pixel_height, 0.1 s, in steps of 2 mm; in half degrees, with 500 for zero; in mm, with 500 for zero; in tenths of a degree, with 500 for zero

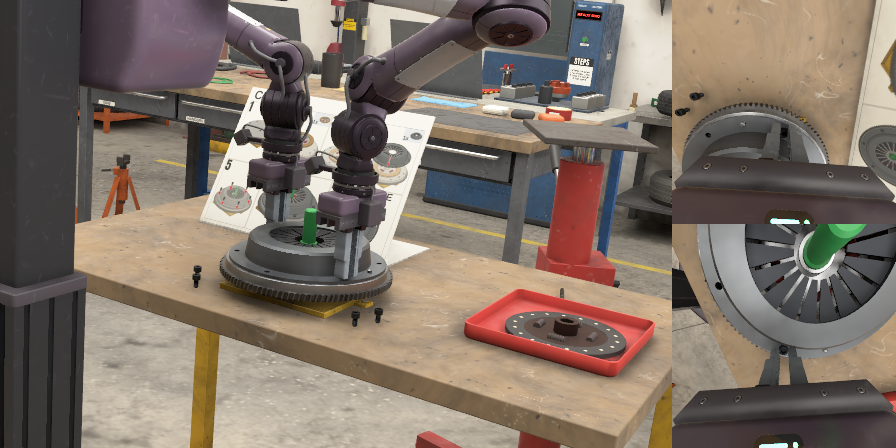R 53 424 1411, 0 100 0, 64 0 77, 12. L -67 424 1622, 0 100 0, 64 0 77, 10. Base. Camera 1296, 2 24 97, 100 -9 0

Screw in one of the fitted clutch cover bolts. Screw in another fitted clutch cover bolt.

R344268436500554500488 L276227436500555500490 B500500500
